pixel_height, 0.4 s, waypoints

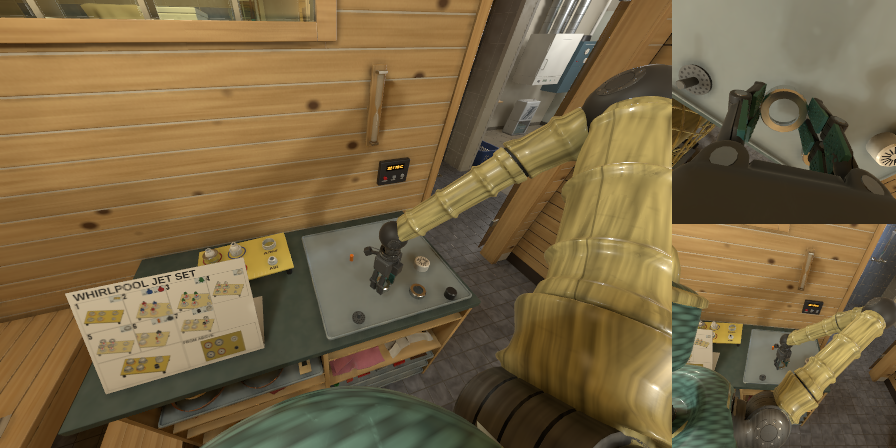R 168 681 486, -1 100 0, 73 0 69, 55. Base. Head -22 40. Camera 753, 0 64 77, 100 0 0

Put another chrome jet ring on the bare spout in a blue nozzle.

R370265142500449500495 B500500500 E501500
